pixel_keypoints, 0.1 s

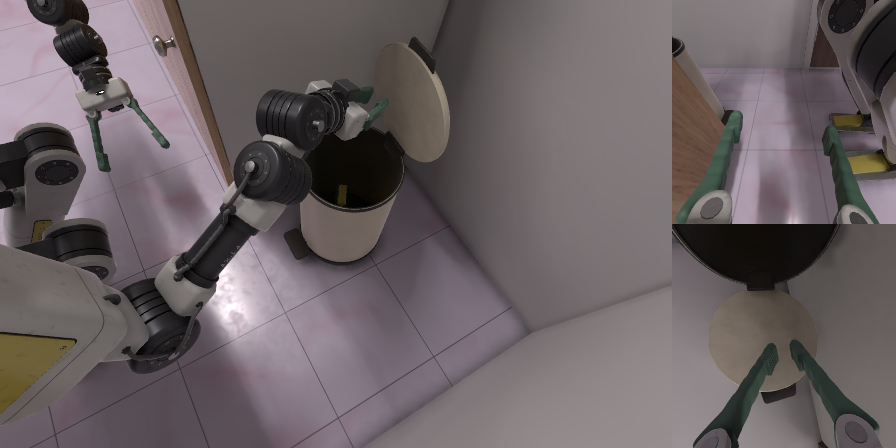R 69 -231 707, 52 -36 78, -74 -64 20, 20. L -453 -155 846, 39 91 13, -91 41 -11, 124. Camera 1057, 7 -44 -90

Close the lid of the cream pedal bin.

R511291441554285440543273439
